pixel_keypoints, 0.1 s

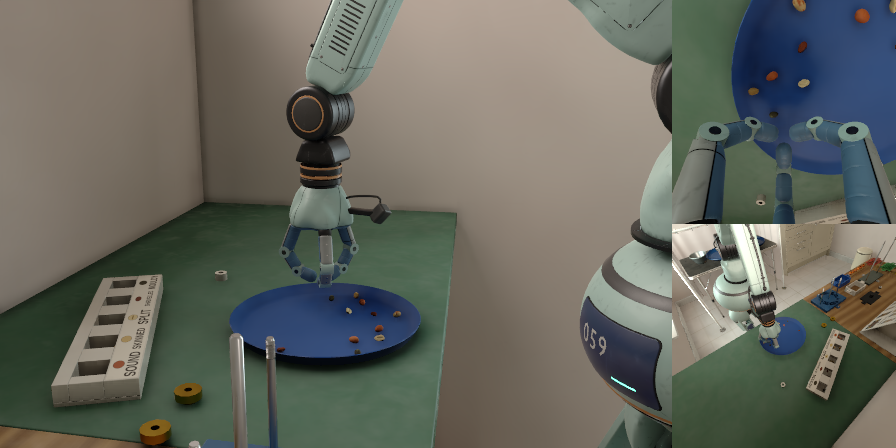R -22 86 963, 0 96 28, -78 17 -61, 15, tips 0 -16 132, 14 7 132, -13 8 132. Base. Camera 363, 0 -97 -25

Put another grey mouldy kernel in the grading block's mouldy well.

R492478511503588512482597510t500500500i500500500m500500500 B500500500
